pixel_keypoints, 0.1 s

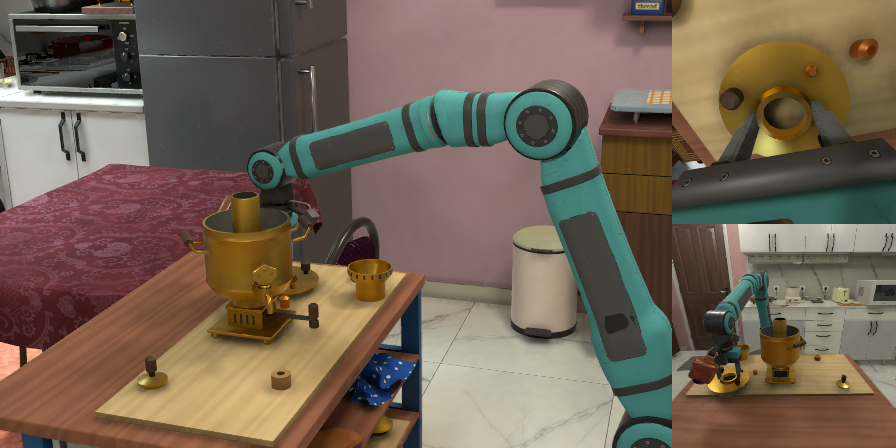R -114 100 1926, 3 95 30, -35 29 -89, 67. Camera 722, -3 -95 -31

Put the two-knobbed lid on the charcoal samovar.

R439463492449538491434557495
